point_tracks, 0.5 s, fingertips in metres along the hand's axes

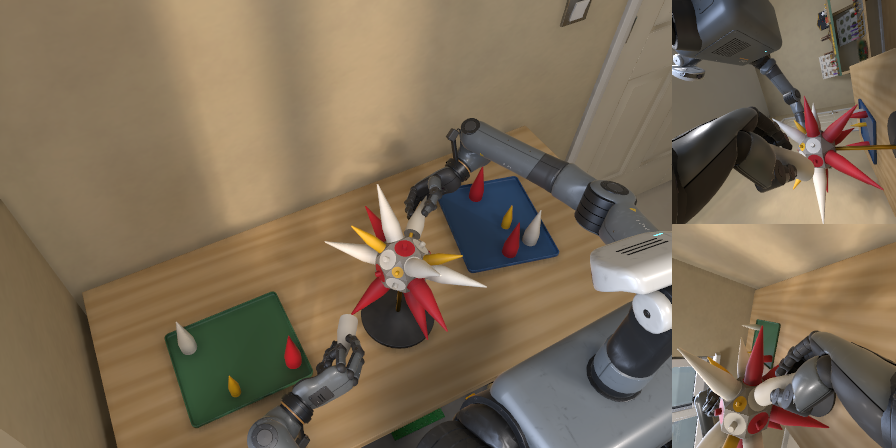R 191 -26 1330, -34 74 -59, -70 22 68, 18, tips 17 26 123, 25 60 125, 6 63 125, -14 43 56. L 16 238 1119, 19 -67 72, -85 25 46, 20, tips 16 -27 123, 25 -64 125, 6 -63 125, -14 -43 56. Base. Camera 1253, -3 -62 -78
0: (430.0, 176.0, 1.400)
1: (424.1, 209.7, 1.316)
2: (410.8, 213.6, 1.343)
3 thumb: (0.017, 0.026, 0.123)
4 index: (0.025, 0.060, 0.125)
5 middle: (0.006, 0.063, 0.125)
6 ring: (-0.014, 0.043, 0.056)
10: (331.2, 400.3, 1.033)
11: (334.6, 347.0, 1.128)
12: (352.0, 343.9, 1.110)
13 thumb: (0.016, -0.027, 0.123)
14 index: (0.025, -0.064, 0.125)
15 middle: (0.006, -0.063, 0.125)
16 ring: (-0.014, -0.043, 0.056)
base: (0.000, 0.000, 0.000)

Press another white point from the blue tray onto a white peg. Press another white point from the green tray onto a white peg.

0: (429.9, 175.9, 1.400)
1: (421.2, 210.4, 1.322)
2: (413.2, 212.8, 1.338)
3 thumb: (0.020, 0.047, 0.117)
4 index: (0.024, 0.050, 0.121)
5 middle: (0.006, 0.052, 0.120)
6 ring: (-0.013, 0.042, 0.056)
10: (361.6, 371.2, 1.082)
11: (375.6, 317.8, 1.158)
12: (386.8, 319.1, 1.146)
13 thumb: (0.020, -0.055, 0.113)
14 index: (0.024, -0.048, 0.120)
15 middle: (0.006, -0.049, 0.119)
16 ring: (-0.013, -0.042, 0.057)
